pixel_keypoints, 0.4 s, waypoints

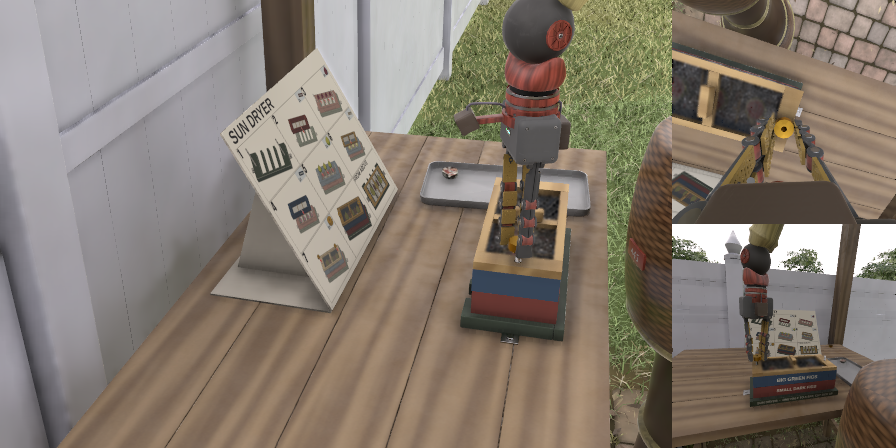R 244 16 1092, 3 89 46, 6 46 -88, 27. Camera 672, -2 -88 -47

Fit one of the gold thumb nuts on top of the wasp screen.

R688402505677514502686538506
